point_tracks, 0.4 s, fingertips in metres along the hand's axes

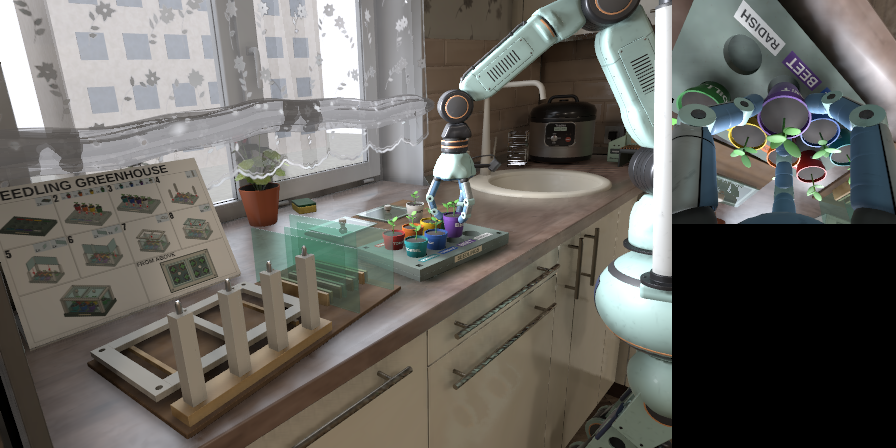R 282 -23 1084, 7 96 28, -63 26 -73, 45, tips 0 -30 146, 27 15 145, -26 15 146. Base. Camera 397, -7 -96 -28
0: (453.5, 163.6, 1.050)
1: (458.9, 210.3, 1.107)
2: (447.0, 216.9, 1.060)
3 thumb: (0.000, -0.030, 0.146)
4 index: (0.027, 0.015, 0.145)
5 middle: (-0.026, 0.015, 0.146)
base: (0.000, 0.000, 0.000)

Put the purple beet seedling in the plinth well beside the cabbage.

0: (453.0, 169.7, 1.055)
1: (457.5, 216.5, 1.107)
2: (448.4, 221.8, 1.070)
3 thumb: (0.000, -0.015, 0.140)
4 index: (0.006, 0.003, 0.136)
5 middle: (-0.005, 0.003, 0.136)
